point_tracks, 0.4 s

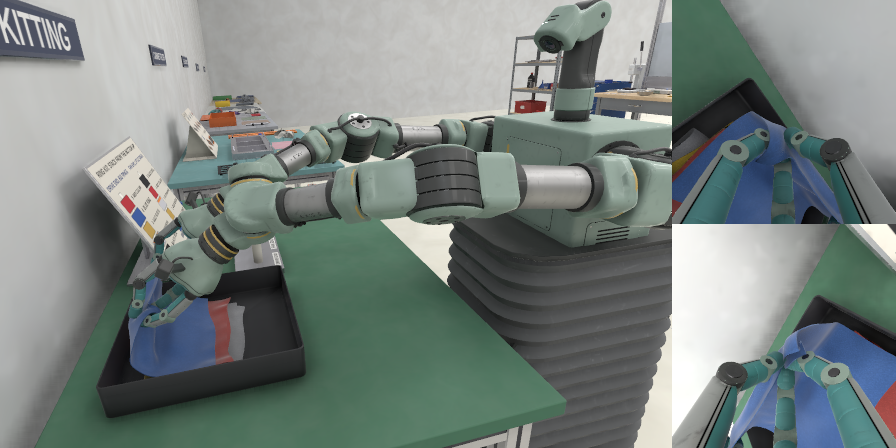R -336 80 784, -75 66 8, 63 67 40, 2, tips 0 -8 148, 7 6 148, -7 6 148. L -302 140 637, -74 66 8, -63 -67 -40, 0, tips 0 8 148, 6 -6 148, -5 -4 149. Base. Camera 481, -5 -93 -37
0: (205.6, 223.5, 0.775)
1: (156.2, 261.0, 0.780)
2: (165.2, 268.0, 0.788)
3: (0.000, -0.008, 0.148)
4: (0.007, 0.006, 0.148)
5: (-0.007, 0.006, 0.148)
10: (197.4, 262.2, 0.628)
11: (137.1, 308.7, 0.633)
12: (147.5, 316.0, 0.641)
13: (0.000, 0.008, 0.148)
14: (0.006, -0.006, 0.148)
15: (-0.005, -0.004, 0.149)
base: (0.000, 0.000, 0.000)

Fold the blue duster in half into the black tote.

0: (204.7, 225.3, 0.776)
1: (151.7, 259.8, 0.777)
2: (167.1, 272.0, 0.792)
3: (0.000, 0.012, 0.136)
4: (-0.016, -0.009, 0.131)
5: (0.017, -0.009, 0.130)
10: (196.4, 264.3, 0.628)
11: (130.3, 306.4, 0.629)
12: (151.5, 321.5, 0.645)
13: (0.000, -0.013, 0.136)
14: (-0.016, 0.010, 0.131)
15: (0.020, 0.012, 0.130)
